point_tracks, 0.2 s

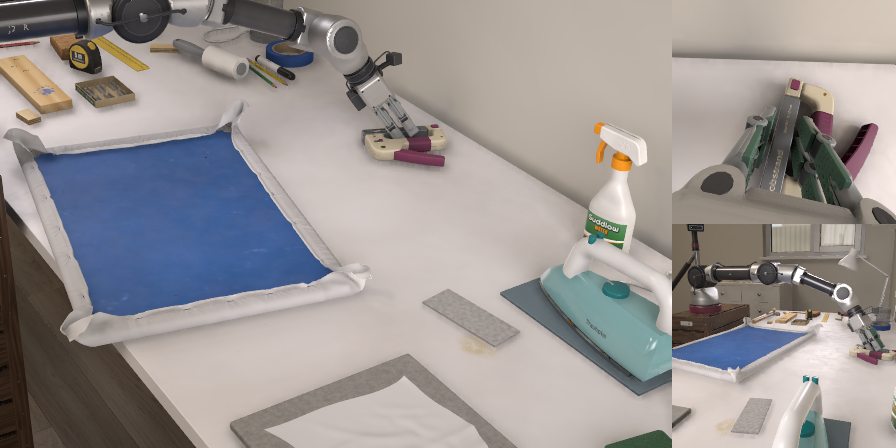R 131 -195 2262, 53 65 54, 24 50 -83, 31. Camera 998, 4 -86 -51
0: (369.1, 83.8, 2.196)
1: (396.2, 120.9, 2.283)
2: (403.4, 131.7, 2.241)

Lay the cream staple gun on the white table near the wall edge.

0: (368.4, 73.1, 2.184)
1: (395.8, 110.7, 2.271)
2: (403.0, 121.5, 2.229)
